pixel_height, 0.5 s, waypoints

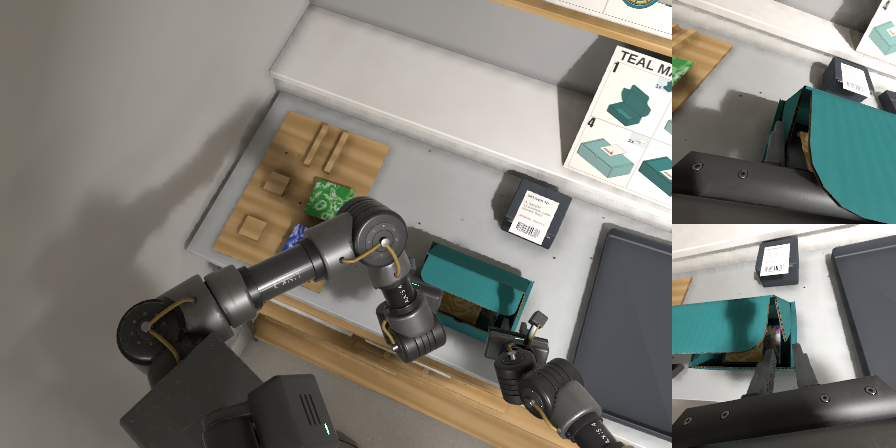R 281 1429 445, 15 73 66, 97 2 -25, 24. L 116 1463 587, 33 59 74, 93 -4 -38, 2. Base. Camera 1574, -5 90 43, 100 5 0

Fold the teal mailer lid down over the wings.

R497306226498488498500 L425268110500500500498 B500500500
